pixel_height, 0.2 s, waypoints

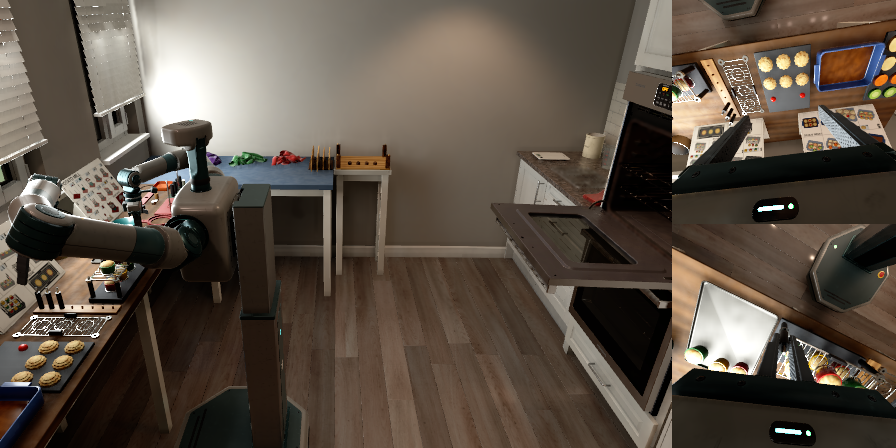R -825 905 1829, 0 100 0, 30 0 -95, 17. L -862 701 1205, -33 94 0, 1 1 -100, 126. Base. Camera 1057, 0 42 91, 100 -1 0

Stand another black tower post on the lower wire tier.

R140235151500500500513 L035267356 B500500500
